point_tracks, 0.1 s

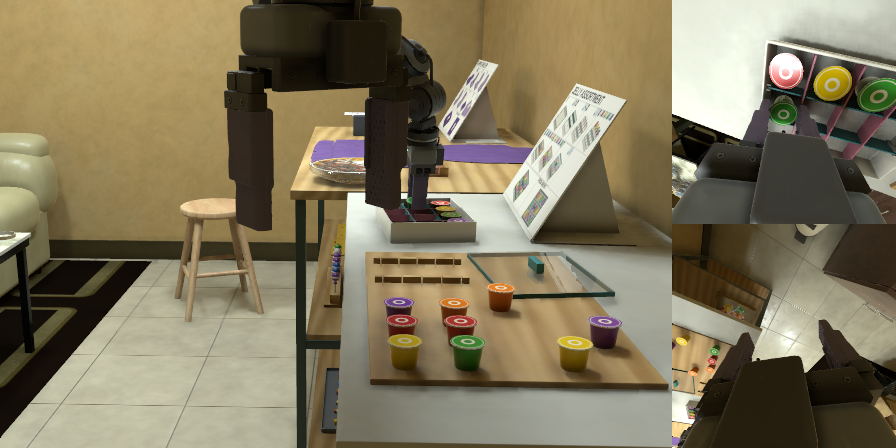R -9 -17 532, -1 97 24, -80 14 -58, 94. L 165 -51 1643, -2 90 43, 8 43 -90, 39. Base. Camera 389, 1 -97 -24
0: (321.5, 9.7, 0.503)
1: (386.8, 187.7, 0.565)
2: (246.4, 208.5, 0.498)
10: (419.6, 142.3, 1.592)
11: (418.1, 203.8, 1.616)
12: (413.2, 192.2, 1.669)
base: (0.000, 0.000, 0.000)

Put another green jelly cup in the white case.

0: (321.6, 9.3, 0.502)
1: (387.0, 187.3, 0.564)
2: (246.5, 208.1, 0.498)
10: (419.6, 142.9, 1.591)
11: (418.9, 205.9, 1.609)
12: (412.8, 191.3, 1.676)
